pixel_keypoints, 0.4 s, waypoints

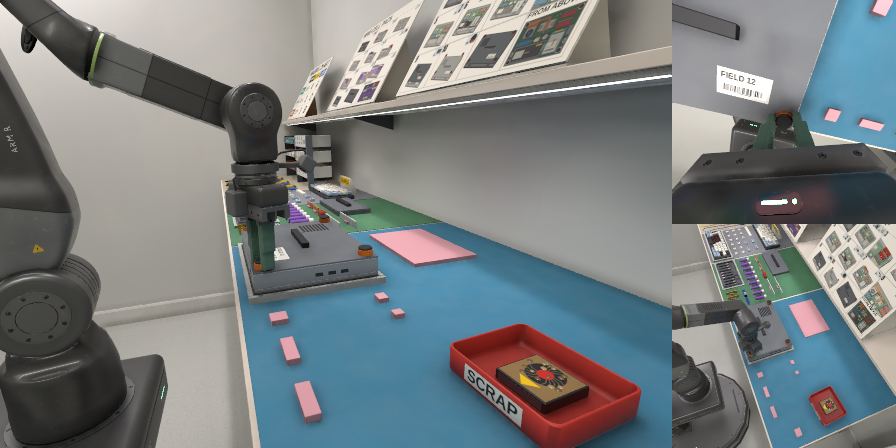R -117 56 586, 3 97 24, 61 18 -77, 25. Base. Camera 256, -3 -97 -24

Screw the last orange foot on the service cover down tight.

R420439498410549485443553513 B500500500
